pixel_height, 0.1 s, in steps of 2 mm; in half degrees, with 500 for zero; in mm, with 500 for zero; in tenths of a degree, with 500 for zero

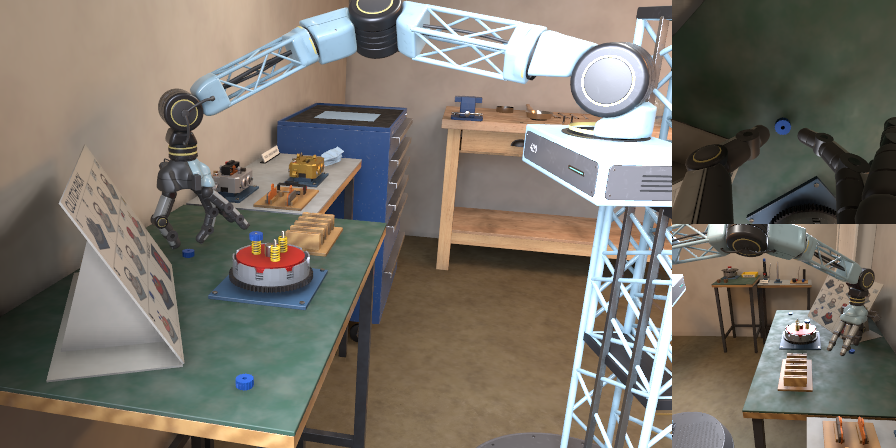R -311 458 1330, 1 100 2, 79 -2 62, 37, tips 0 -32 176, 30 125 157, 0 29 178, -30 125 157. Base. Camera 1353, 1 30 95, 100 -3 0

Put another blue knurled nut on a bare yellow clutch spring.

R187238444500500500501t500499500i500500500m500501500r500500501 B500500500
